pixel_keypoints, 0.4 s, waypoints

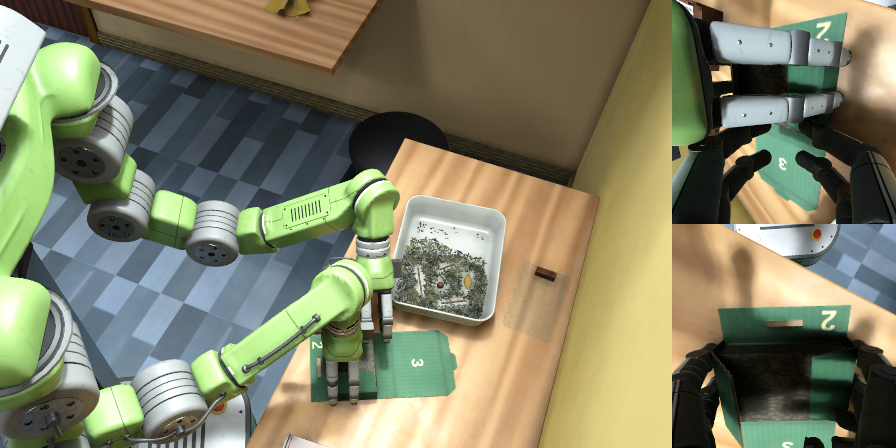R 10 251 1193, 0 60 80, -4 -80 60, 125, tips 18 -70 148, 18 71 147, -18 71 147, -18 -70 148. L 71 195 1193, 4 96 28, -4 -28 96, 25, tips 19 21 147, 18 -20 147, -18 -20 147, -18 20 147. Base. Camera 1907, 0 -60 -80

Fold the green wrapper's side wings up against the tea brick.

R505660500506756504504658496t500521504i500463505m500461505r500535505 L540548485538626507545660462t499535498i500477500m500477500r500523500 B500500500
